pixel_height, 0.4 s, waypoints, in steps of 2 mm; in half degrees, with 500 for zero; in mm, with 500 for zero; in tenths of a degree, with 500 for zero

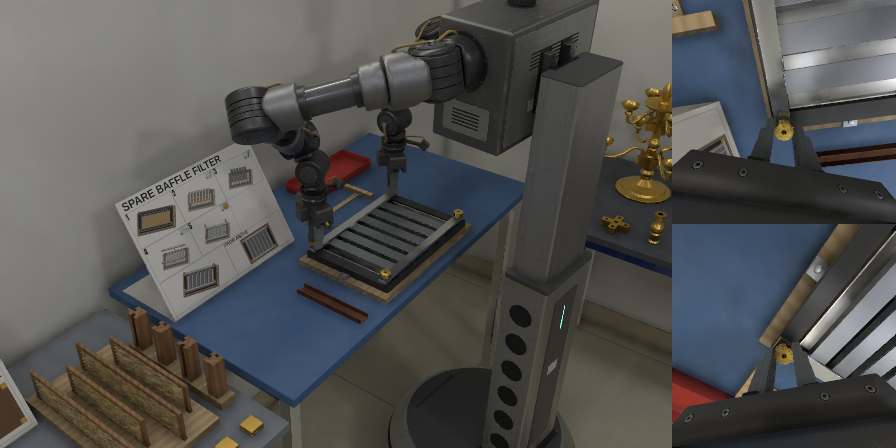R 149 1033 1793, 0 100 0, 18 0 -98, 23. L -63 1034 1524, 0 100 0, 51 0 -86, 25. Base. Camera 1949, -1 54 84, 100 1 0

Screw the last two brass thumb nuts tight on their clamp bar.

R391186458500550500515 L314240458500551500515 B500500500
